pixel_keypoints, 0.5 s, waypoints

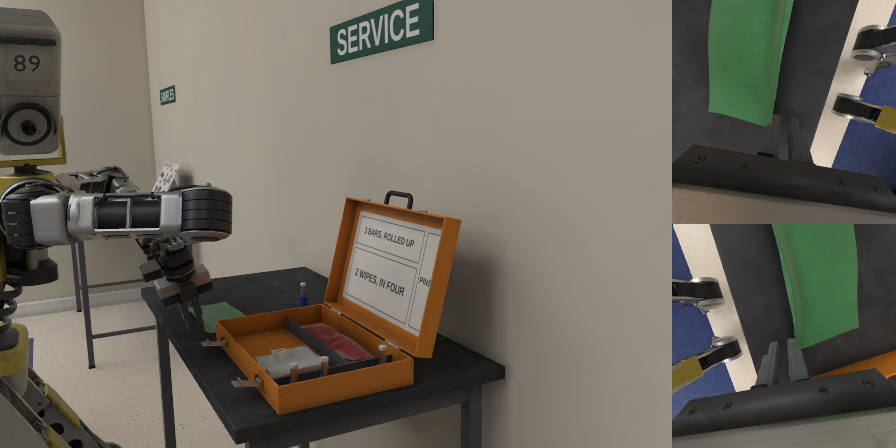R -313 219 1374, 15 90 40, 87 -32 38, 12. L -401 196 1554, 30 95 9, -87 32 -38, 12. Base. Camera 450, -3 -99 -16

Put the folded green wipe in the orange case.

R348548514350626506366617512 L326520518330591515345585517 B500500500
